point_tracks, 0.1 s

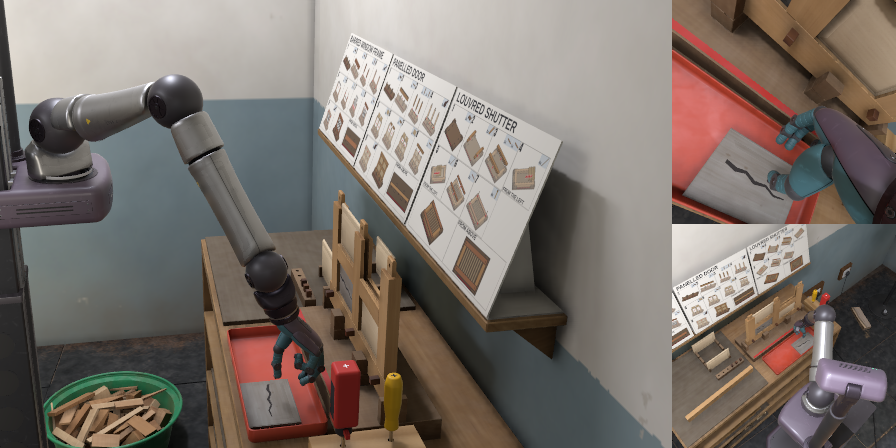R -88 296 1558, -30 92 26, 93 22 31, 36, tips 15 22 124, 24 73 125, 6 73 126, -10 40 66, -21 40 59. Camera 1653, 3 -94 -35
0: (308.0, 319.5, 1.527)
1: (276.5, 371.2, 1.550)
2: (303.5, 375.7, 1.567)
3: (0.015, 0.022, 0.124)
4: (0.024, 0.073, 0.125)
5: (0.006, 0.073, 0.126)
6: (-0.010, 0.040, 0.066)
7: (-0.021, 0.040, 0.059)

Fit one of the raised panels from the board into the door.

0: (304.8, 285.4, 1.541)
1: (278.2, 338.8, 1.568)
2: (305.3, 341.4, 1.584)
4: (0.024, 0.072, 0.125)
5: (0.006, 0.072, 0.126)
6: (-0.010, 0.040, 0.065)
